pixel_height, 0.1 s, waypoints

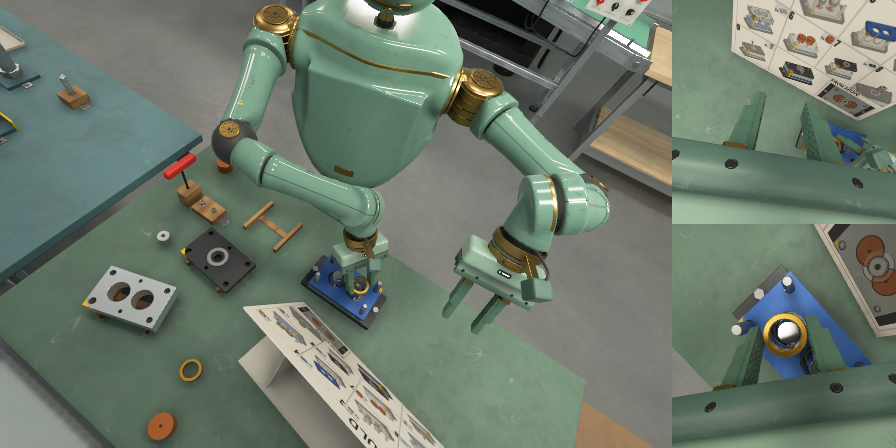R 158 705 307, 18 92 -35, -90 1 -44, 43. L 269 487 167, -21 89 -41, -88 0 47, 37. Base. Camera 798, 12 83 55, 99 -14 0

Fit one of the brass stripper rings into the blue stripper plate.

R358284087500500500490 L462316311 B500500500
